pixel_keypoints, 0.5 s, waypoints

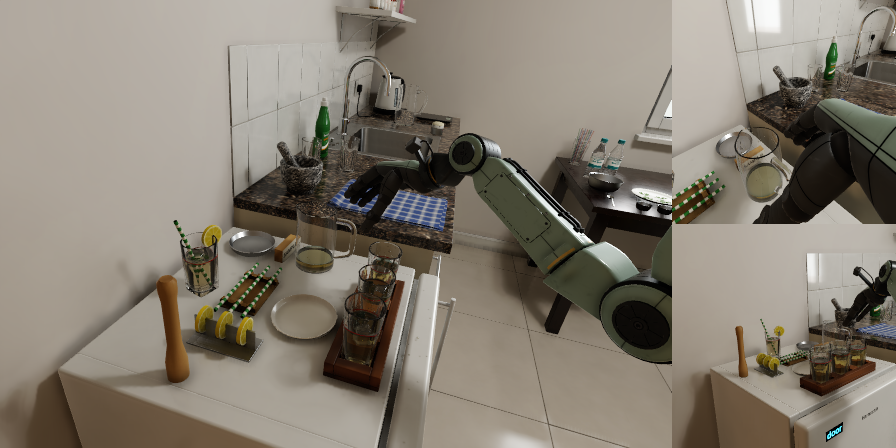R 50 -33 839, -67 69 27, -19 -52 83, 115, tips 19 -11 148, 27 124 149, 5 124 150, -16 124 146. Camera 527, 9 -89 -45

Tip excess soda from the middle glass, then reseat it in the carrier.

R560425419558533434509483400i500500500m500500500r500500500
